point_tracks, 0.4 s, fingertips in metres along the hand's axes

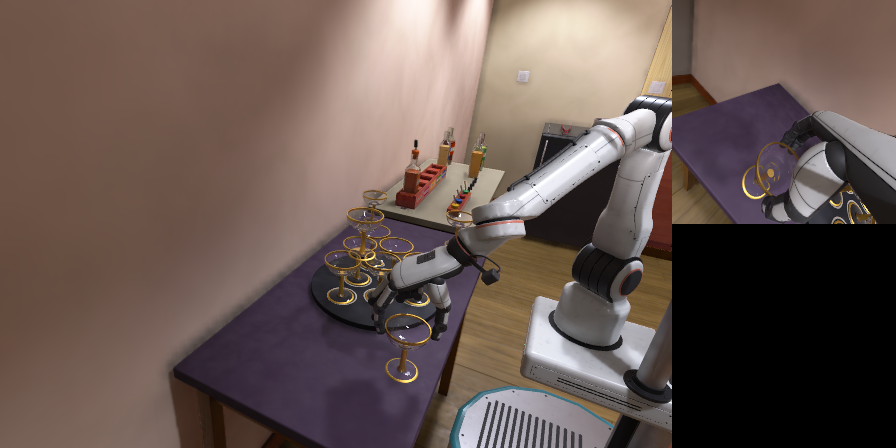R 155 221 871, -4 91 42, -97 -13 18, 91, tips 21 11 177, 34 123 178, 8 122 178, -14 59 81, -31 59 73. Base. Camera 674, 5 -91 -42
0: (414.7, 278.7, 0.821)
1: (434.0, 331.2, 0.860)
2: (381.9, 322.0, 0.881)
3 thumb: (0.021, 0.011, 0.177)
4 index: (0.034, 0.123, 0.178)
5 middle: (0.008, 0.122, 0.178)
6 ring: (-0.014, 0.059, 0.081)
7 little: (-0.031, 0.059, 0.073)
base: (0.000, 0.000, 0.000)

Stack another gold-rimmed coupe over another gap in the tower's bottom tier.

0: (415.4, 266.9, 0.819)
1: (431.2, 319.6, 0.859)
2: (386.1, 311.4, 0.878)
3 thumb: (0.021, 0.027, 0.176)
4 index: (0.033, 0.114, 0.178)
5 middle: (0.008, 0.114, 0.177)
6 ring: (-0.015, 0.061, 0.080)
7 little: (-0.030, 0.059, 0.073)
